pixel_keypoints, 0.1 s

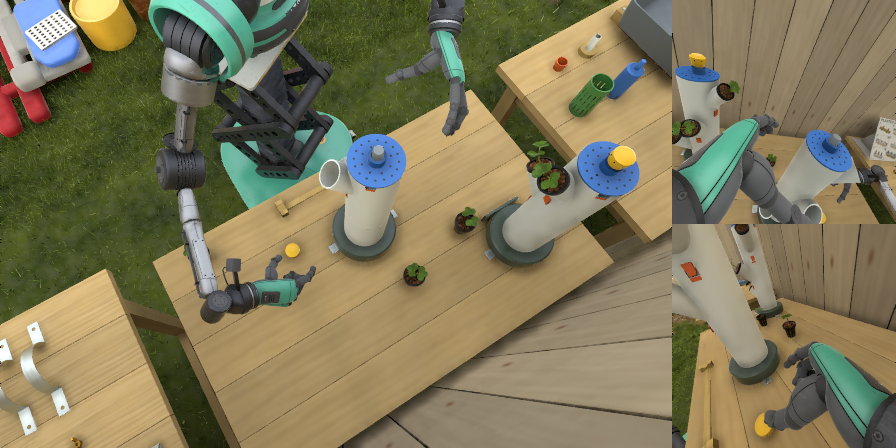R -97 97 1041, 25 -47 85, 95 30 -11, 48, tips 15 4 124, 15 90 126, 7 43 74, -10 40 66, -21 39 59. L 149 -219 814, -60 71 36, -67 -70 26, 96, tips 16 27 114, 21 -121 115, 4 -121 116, -12 -122 112, -28 -115 94. Base. Camera 1138, 0 -32 -95

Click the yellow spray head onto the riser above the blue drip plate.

R435607540438557535462566538t500500500i501500500m500500500r500500500l500500499 Lt500500500i500501500m500500500r500500500l499497497 B500500500
